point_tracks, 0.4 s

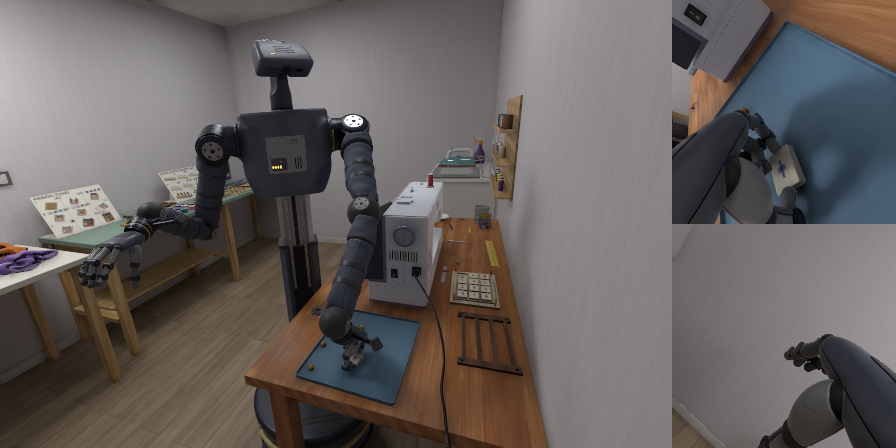R -505 138 751, 1 97 -24, -10 -24 -96, 96, tips 15 -12 123, 21 106 124, 4 106 125, -13 107 122, -28 104 102. L 50 381 902, -7 92 38, -51 30 -81, 24, tips 16 -20 106, 17 -74 107, 7 -44 72, -10 -40 64, -21 -39 58. Base. Camera 644, -7 -95 -30
0: (124.4, 231.8, 0.780)
1: (134.3, 283.9, 0.807)
2: (96.4, 280.6, 0.695)
3: (0.015, -0.012, 0.123)
4: (0.021, 0.106, 0.124)
5: (0.004, 0.106, 0.125)
6: (-0.013, 0.107, 0.122)
7: (-0.028, 0.104, 0.102)
10: (356.8, 325.2, 0.857)
11: (349.1, 364.9, 0.885)
12: (356.5, 354.7, 0.920)
13: (0.016, -0.020, 0.106)
14: (0.017, -0.074, 0.107)
15: (0.007, -0.044, 0.072)
16: (-0.010, -0.040, 0.064)
17: (-0.021, -0.039, 0.058)
base: (0.000, 0.000, 0.000)

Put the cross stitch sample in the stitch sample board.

0: (124.5, 231.7, 0.780)
1: (134.5, 283.8, 0.807)
2: (96.5, 280.5, 0.695)
10: (357.7, 317.3, 0.849)
11: (351.1, 355.9, 0.883)
12: (356.0, 349.3, 0.907)
13: (0.016, -0.027, 0.105)
14: (0.017, -0.066, 0.105)
15: (0.007, -0.044, 0.068)
16: (-0.010, -0.040, 0.060)
17: (-0.021, -0.040, 0.054)
